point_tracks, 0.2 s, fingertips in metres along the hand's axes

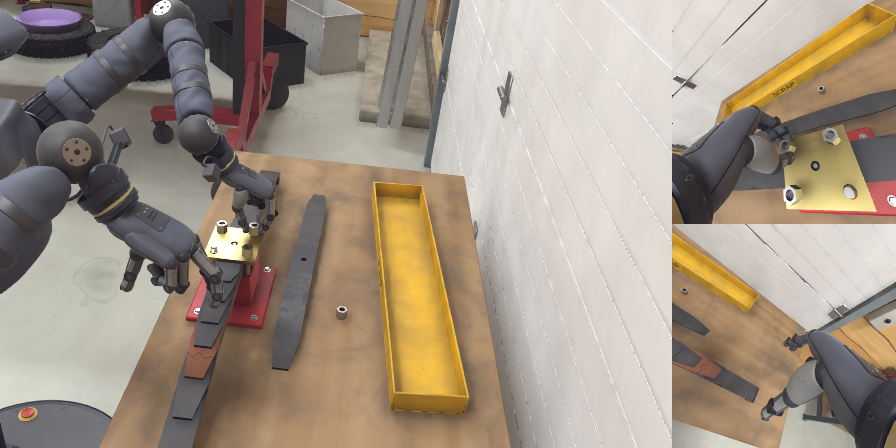R -218 86 902, -8 84 53, 99 12 -4, 96, tips 15 -12 123, 23 106 124, 6 106 125, -10 40 66, -21 39 60. L -164 5 1362, -9 85 53, -97 3 -22, 11, tips 14 -34 124, 23 -61 125, 6 -59 125, -10 -43 56, -22 -41 51. Base. Camera 892, 8 -84 -53
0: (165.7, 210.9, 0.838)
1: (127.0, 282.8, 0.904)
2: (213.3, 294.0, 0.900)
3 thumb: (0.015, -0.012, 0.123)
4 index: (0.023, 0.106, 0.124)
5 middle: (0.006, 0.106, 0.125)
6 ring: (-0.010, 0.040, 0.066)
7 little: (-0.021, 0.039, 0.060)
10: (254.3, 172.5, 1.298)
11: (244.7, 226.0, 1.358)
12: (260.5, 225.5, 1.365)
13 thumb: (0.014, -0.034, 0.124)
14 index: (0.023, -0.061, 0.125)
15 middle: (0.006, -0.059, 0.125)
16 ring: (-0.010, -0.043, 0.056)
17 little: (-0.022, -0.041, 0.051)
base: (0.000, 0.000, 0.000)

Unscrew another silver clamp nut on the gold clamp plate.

0: (166.1, 211.5, 0.837)
1: (127.3, 283.3, 0.904)
2: (213.7, 294.5, 0.899)
6 ring: (-0.010, 0.040, 0.067)
10: (254.6, 173.2, 1.296)
11: (249.0, 227.8, 1.354)
12: (257.6, 224.8, 1.366)
13 thumb: (0.018, -0.054, 0.117)
14 index: (0.022, -0.050, 0.122)
15 middle: (0.006, -0.052, 0.122)
16 ring: (-0.010, -0.043, 0.055)
17 little: (-0.021, -0.041, 0.051)
